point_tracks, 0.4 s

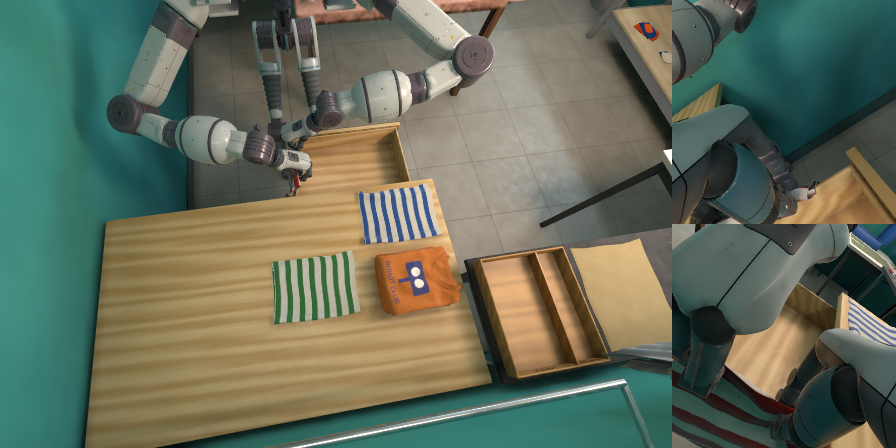R -144 -185 1140, -10 34 94, 98 -11 15, 0, tips 21 45 155, 31 64 155, 5 63 155. L -157 -293 1164, -8 34 94, 98 -12 13, 0, tips 21 -46 154, 30 -64 154, 6 -61 155. Base. Camera 1814, 3 -33 -94
0: (296.0, 156.5, 1.027)
1: (294.0, 174.0, 1.138)
2: (299.3, 173.6, 1.141)
3: (0.021, 0.045, 0.155)
4: (0.031, 0.064, 0.155)
5: (0.005, 0.063, 0.155)
10: (292.5, 126.8, 1.052)
11: (296.7, 146.5, 1.166)
12: (291.5, 147.0, 1.163)
13: (0.021, -0.046, 0.154)
14: (0.030, -0.064, 0.154)
15: (0.006, -0.061, 0.155)
base: (0.000, 0.000, 0.000)

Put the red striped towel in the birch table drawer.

0: (305.3, 159.4, 1.052)
1: (299.8, 176.5, 1.160)
2: (305.0, 176.3, 1.165)
3: (0.023, 0.067, 0.148)
4: (0.029, 0.051, 0.151)
5: (0.006, 0.057, 0.152)
10: (302.0, 130.5, 1.080)
11: (303.4, 149.6, 1.194)
12: (298.3, 149.9, 1.190)
13: (0.023, -0.063, 0.148)
14: (0.029, -0.056, 0.151)
15: (0.006, -0.056, 0.152)
